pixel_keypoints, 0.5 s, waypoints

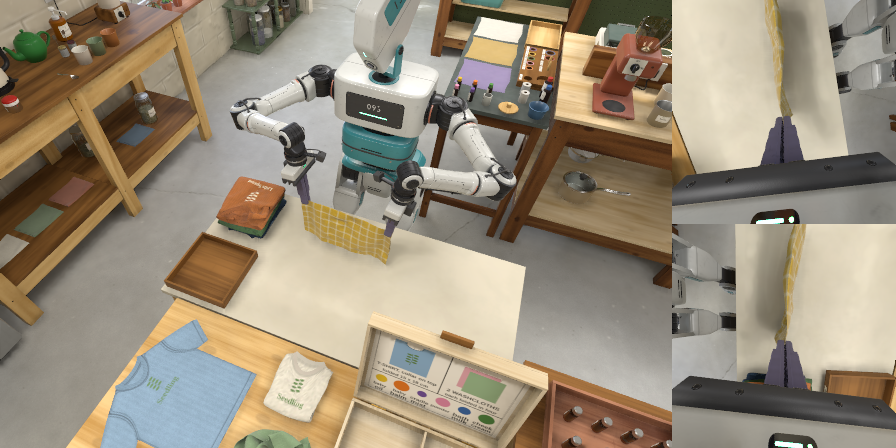R -102 -83 1418, 10 68 73, -46 68 -57, 2. L 167 24 1328, -11 60 80, 45 -68 57, 2. Base. Camera 2018, 0 -64 -76

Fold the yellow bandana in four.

R464414513471451512467460508 L562463516554495516550505512
